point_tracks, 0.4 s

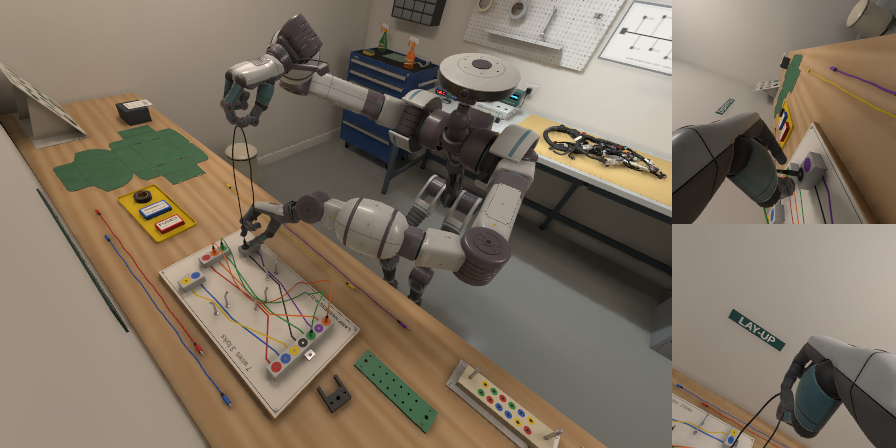R -222 -223 688, -39 85 36, -57 9 -82, 0, tips 24 51 134, 28 65 135, 9 56 79. L -269 41 941, -62 75 24, 69 66 -29, 11, tips 21 -37 153, 23 -83 154, 9 -54 92. Base. Camera 777, 11 -73 -67
0: (253.2, 70.9, 0.644)
1: (241.3, 125.9, 0.696)
2: (234.0, 124.3, 0.679)
3: (0.024, 0.051, 0.134)
4: (0.028, 0.065, 0.135)
5: (0.009, 0.056, 0.079)
10: (270.7, 207.0, 0.912)
11: (251.9, 239.7, 0.936)
12: (245.8, 232.8, 0.945)
13: (0.021, -0.037, 0.153)
14: (0.023, -0.083, 0.154)
15: (0.009, -0.054, 0.092)
base: (0.000, 0.000, 0.000)

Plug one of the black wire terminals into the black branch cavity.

0: (253.2, 70.8, 0.645)
1: (241.3, 125.8, 0.696)
2: (234.0, 124.2, 0.680)
3: (0.028, 0.072, 0.119)
4: (0.032, 0.046, 0.122)
5: (0.009, 0.056, 0.078)
10: (272.9, 192.1, 0.908)
11: (256.6, 227.6, 0.925)
12: (250.7, 222.2, 0.937)
14: (0.023, -0.079, 0.155)
